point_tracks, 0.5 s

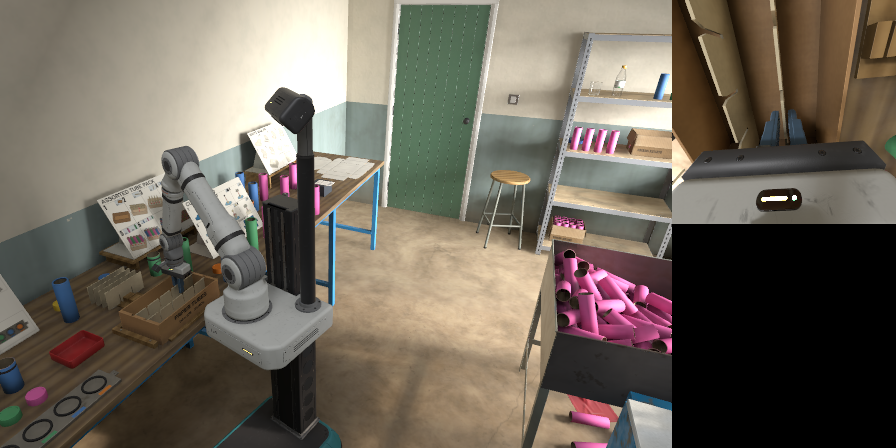R -635 263 1735, -2 90 44, -92 -19 35, 12. Base. Camera 1057, 1 -90 -43
0: (174.0, 262.4, 1.683)
1: (181.3, 288.9, 1.729)
2: (175.1, 286.9, 1.741)
base: (0.000, 0.000, 0.000)

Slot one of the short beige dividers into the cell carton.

0: (173.6, 259.4, 1.677)
1: (181.5, 286.2, 1.723)
2: (174.0, 283.9, 1.736)
